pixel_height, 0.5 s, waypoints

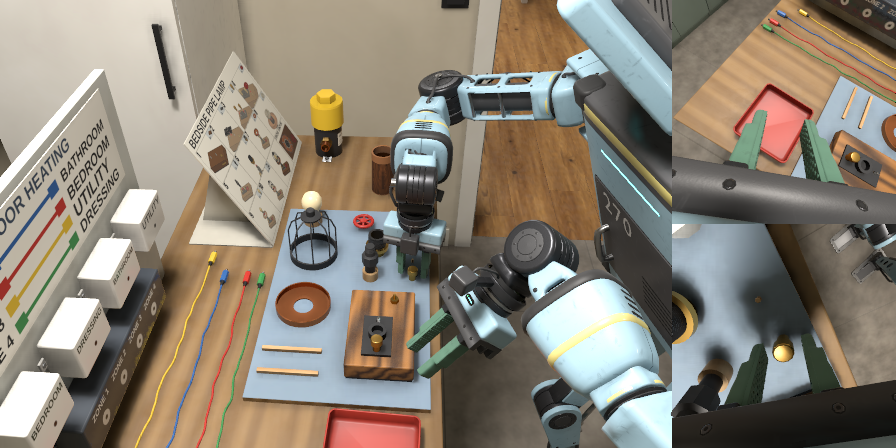R 117 887 918, 0 100 0, 94 0 -35, 35. L 88 688 543, -69 71 -17, -24 0 97, 35. Base. Camera 927, -3 64 77, 100 4 0

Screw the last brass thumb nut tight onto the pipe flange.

R412268039500500500474 L422355240 B500500500
